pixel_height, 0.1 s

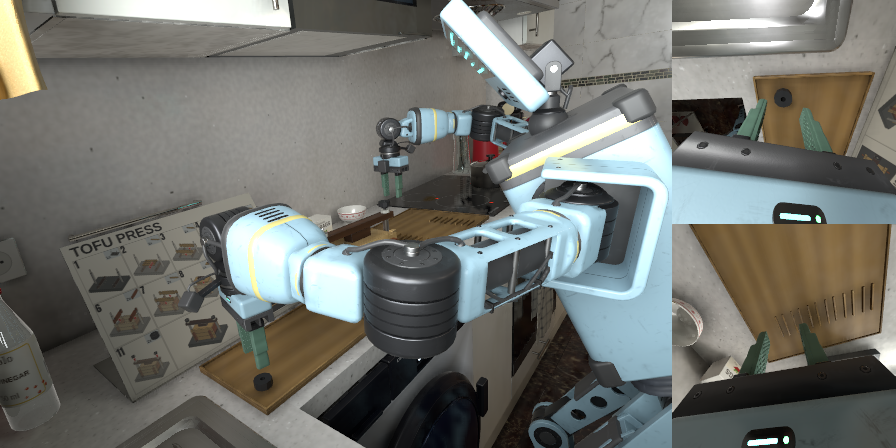R 153 311 1311, -1 100 0, 68 1 -74, 42. L -178 379 578, 0 100 0, -55 0 83, 47. Base. Camera 459, -3 29 96, 99 11 0

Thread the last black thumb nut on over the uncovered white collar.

R392192148 L255353076 B500500500
